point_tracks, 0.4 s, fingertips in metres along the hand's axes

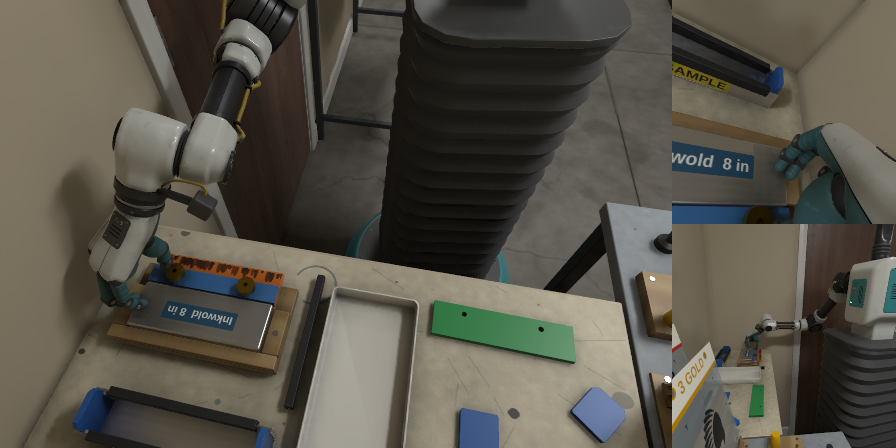R -271 90 621, 2 57 82, -59 67 -45, 42, tips 7 15 124, 24 73 126, 6 73 125, -10 40 66, -21 39 60. Base. Camera 610, -2 -57 -82
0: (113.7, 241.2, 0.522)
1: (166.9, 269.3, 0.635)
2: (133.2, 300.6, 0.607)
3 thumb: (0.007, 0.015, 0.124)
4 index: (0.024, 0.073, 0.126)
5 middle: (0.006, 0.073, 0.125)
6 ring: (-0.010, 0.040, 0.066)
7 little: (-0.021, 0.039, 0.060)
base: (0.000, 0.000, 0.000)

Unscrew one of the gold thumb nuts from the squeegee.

0: (141.7, 243.1, 0.519)
1: (187.2, 273.9, 0.629)
2: (160.1, 299.9, 0.606)
3 thumb: (0.016, 0.026, 0.124)
7 little: (-0.021, 0.039, 0.059)
